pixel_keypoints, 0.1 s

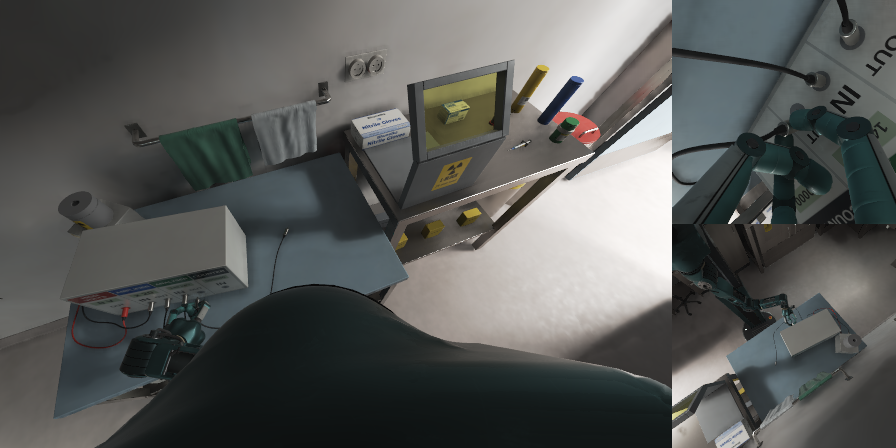R -402 244 731, -17 -34 93, -15 -92 -36, 21, tips 0 29 105, 13 8 150, -10 6 148. Base. Camera 822, 0 -51 -86

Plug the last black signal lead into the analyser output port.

R350666522365625514362615521t500500500i484490489m516491489 B500500500
